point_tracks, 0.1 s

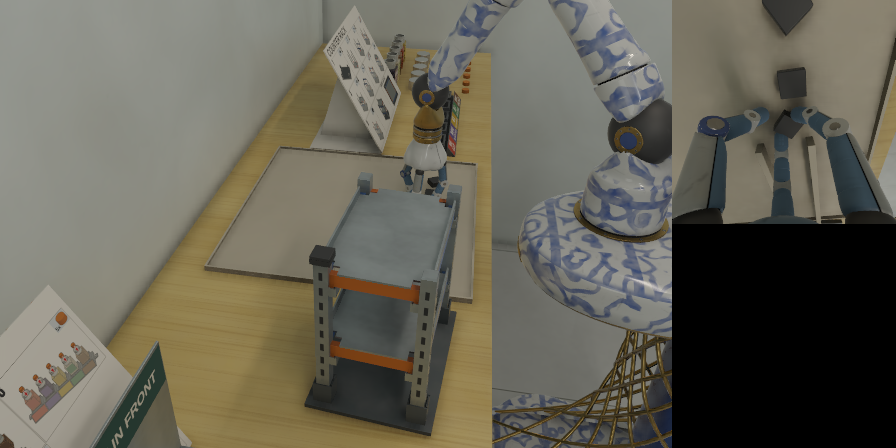R 190 -54 1398, 0 84 55, 61 43 -66, 30, tips 0 -28 147, 19 7 149, -19 7 149. Base. Camera 749, 0 -84 -55
0: (424.8, 149.7, 1.333)
1: (413.1, 194.1, 1.415)
2: (428.8, 203.1, 1.382)
3: (0.000, -0.028, 0.147)
4: (0.019, 0.007, 0.149)
5: (-0.019, 0.007, 0.149)
base: (0.000, 0.000, 0.000)

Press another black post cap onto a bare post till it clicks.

0: (424.7, 150.0, 1.334)
1: (415.3, 195.7, 1.411)
2: (426.3, 202.0, 1.388)
4: (0.003, 0.005, 0.145)
5: (-0.005, 0.005, 0.145)
